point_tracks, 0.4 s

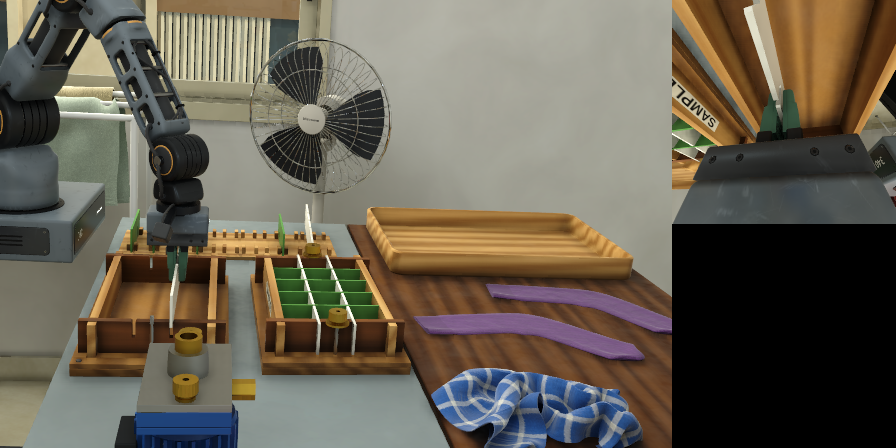R -258 76 1398, -6 96 27, -99 -3 -13, 3. Base. Camera 563, 7 -96 -27
0: (177.7, 198.5, 1.366)
1: (184.0, 270.0, 1.400)
2: (169.3, 269.7, 1.397)
base: (0.000, 0.000, 0.000)

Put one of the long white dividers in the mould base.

0: (177.5, 204.6, 1.368)
1: (182.7, 275.7, 1.402)
2: (170.2, 275.5, 1.400)
